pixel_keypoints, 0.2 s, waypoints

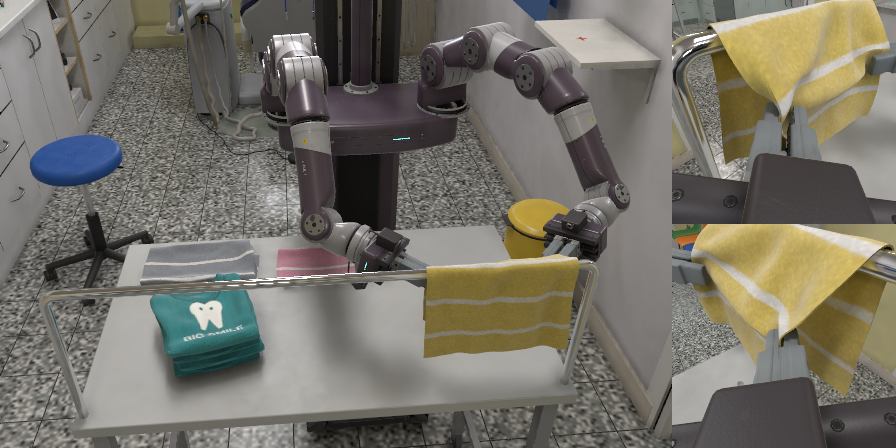R 164 96 1070, 85 42 -31, -48 40 -78, 2. L 357 77 1080, -66 55 -51, -72 -26 64, 10. Base. Camera 1696, -1 -82 -57

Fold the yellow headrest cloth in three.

R533510495597552497593559501 L744481497702536499715543501 B500500500
